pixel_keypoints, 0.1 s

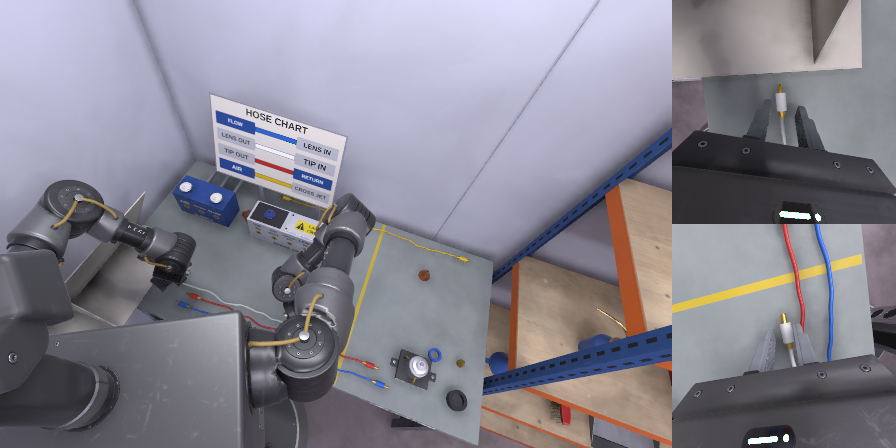R -39 347 1007, 27 62 74, -33 78 -53, 26. L -534 168 1046, -44 24 86, 58 -66 48, 33. Base. Camera 1063, 9 -54 -84

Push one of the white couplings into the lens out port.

R474641507 L335571512342568511328586511 B500500500
